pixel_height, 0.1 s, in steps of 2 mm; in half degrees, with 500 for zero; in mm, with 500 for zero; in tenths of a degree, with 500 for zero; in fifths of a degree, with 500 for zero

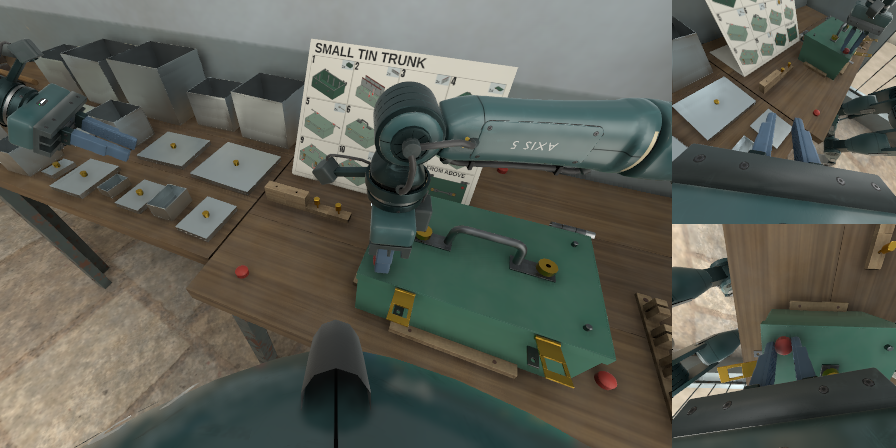R 68 358 258, 0 100 -1, 13 1 99, 22. L -352 287 430, 82 57 8, 9 0 -100, 24. Base. Head 0 48. Camera 1285, 0 74 67, 100 0 0

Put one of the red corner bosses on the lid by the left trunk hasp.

R382255464500500500515 L123146499500500500500 E500500
